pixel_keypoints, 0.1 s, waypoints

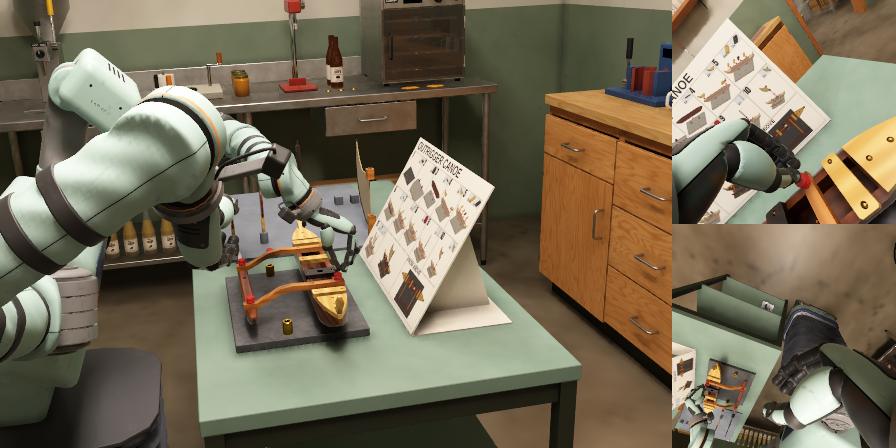R -111 1 773, 16 -18 97, -22 95 21, 20, tips 13 23 105, 20 56 106, 5 56 105. L 8 75 1355, 6 95 30, -98 12 -17, 0, tips 13 -34 105, 20 -44 106, 5 -47 105. Base. Camera 626, -5 -95 -32

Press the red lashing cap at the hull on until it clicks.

R352536500396476501390524500t500501500i500500500m500499500 L499465501498561500509559500t500497499i500502499m500505500 B500499500
